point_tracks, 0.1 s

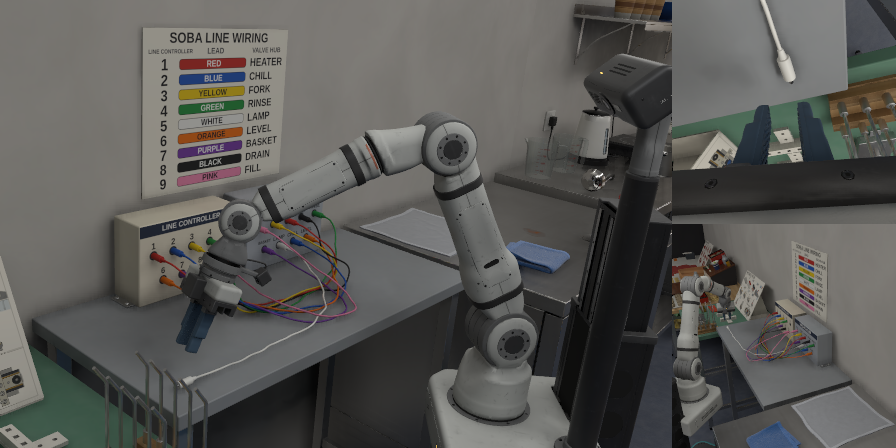R -250 199 1232, -40 91 4, 62 30 -73, 23. Base. Camera 681, 9 -94 -32
0: (215.4, 275.8, 1.227)
1: (181.7, 335.1, 1.248)
2: (193.5, 345.7, 1.217)
base: (0.000, 0.000, 0.000)

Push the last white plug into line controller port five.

0: (212.2, 291.6, 1.238)
1: (179.4, 352.3, 1.252)
2: (194.4, 362.3, 1.225)
